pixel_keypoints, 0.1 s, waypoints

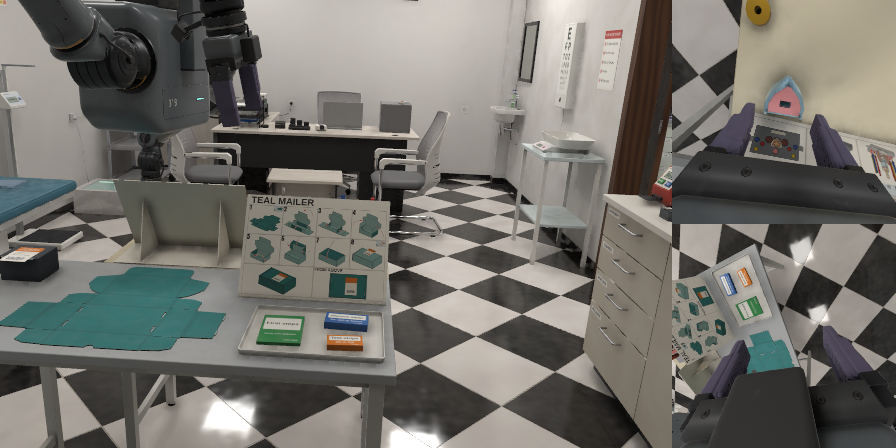R -155 -189 970, 13 89 43, -22 45 -87, 94. L -649 -19 2078, -4 96 28, 100 3 4, 70. Base. Camera 681, 4 -96 -28

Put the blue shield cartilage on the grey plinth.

R391217500 L317454504332503504306502504 B500500500
